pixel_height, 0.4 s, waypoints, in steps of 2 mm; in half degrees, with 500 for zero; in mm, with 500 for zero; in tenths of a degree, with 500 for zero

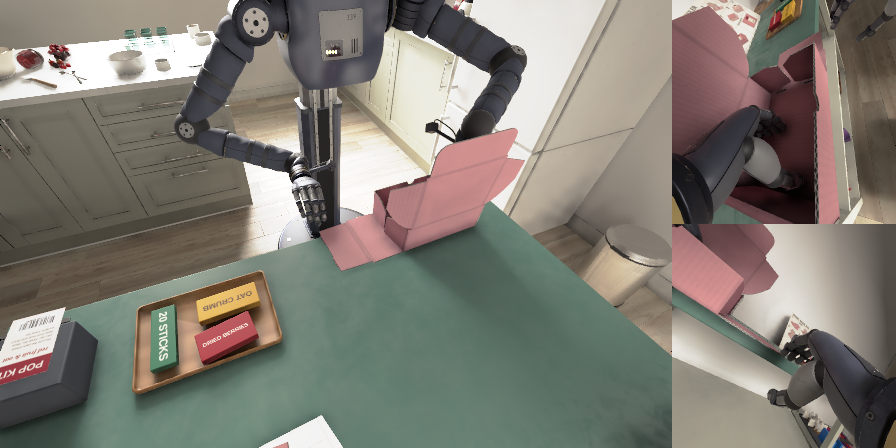R -45 574 610, 23 60 -77, 16 -80 -58, 57, tips 15 11 124, 21 83 126, 4 83 125, -12 84 121, -27 85 109. L 252 542 606, 1 100 -2, 61 1 79, 75, tips 15 1 124, 21 -90 125, 4 -89 125, -13 -92 121, -27 -91 109. Base. Camera 1419, 0 70 72, 100 0 0

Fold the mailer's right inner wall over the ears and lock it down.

R324240398485501496499t500500500i500500500m500500500r500501500l500500500 L433214430501500501485t500495501i500500500m500500501r500500500l500497499 B500500500
